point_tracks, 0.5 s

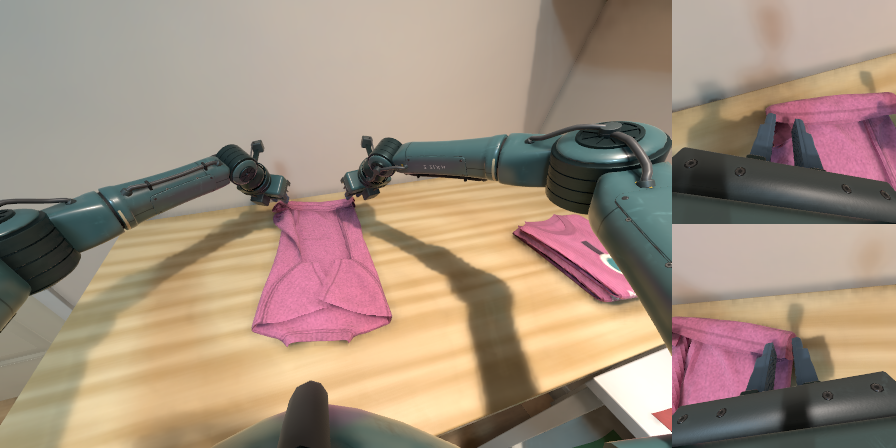R 49 -85 687, -26 24 94, 91 -27 32, 21. L -155 -71 672, 19 21 96, 96 15 -22, 22. Base. Camera 1205, 0 -78 -63
0: (368.8, 175.1, 0.575)
1: (345.7, 194.7, 0.681)
2: (358.6, 191.3, 0.694)
10: (257.9, 181.0, 0.556)
11: (286.1, 198.3, 0.667)
12: (272.3, 196.3, 0.676)
base: (0.000, 0.000, 0.000)

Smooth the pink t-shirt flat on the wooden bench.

0: (381.8, 159.6, 0.523)
1: (354.1, 184.5, 0.627)
2: (367.7, 180.9, 0.641)
10: (241.7, 165.6, 0.502)
11: (275.4, 188.5, 0.611)
12: (261.8, 186.4, 0.621)
